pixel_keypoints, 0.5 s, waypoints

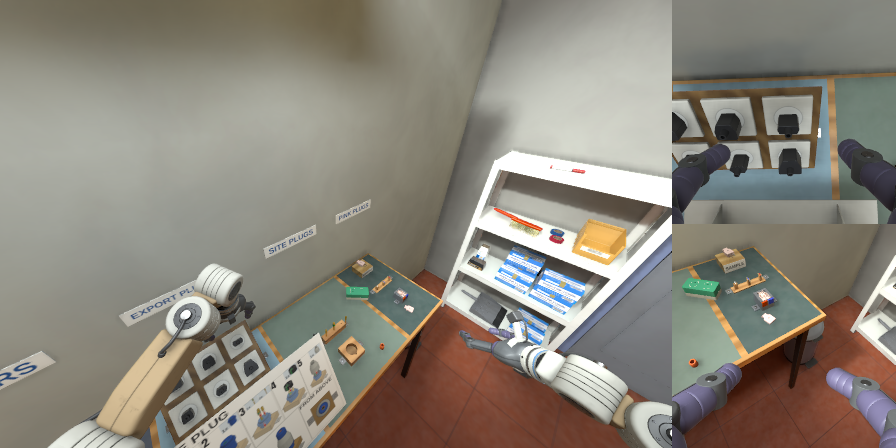R 373 284 582, -8 13 99, 99 -6 9, 64, tips 0 -41 146, 0 40 146. L -289 277 612, -24 67 70, 74 -35 58, 81, tips 0 49 146, 0 -49 147. Base. Camera 805, 0 -84 -54

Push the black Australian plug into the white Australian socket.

done
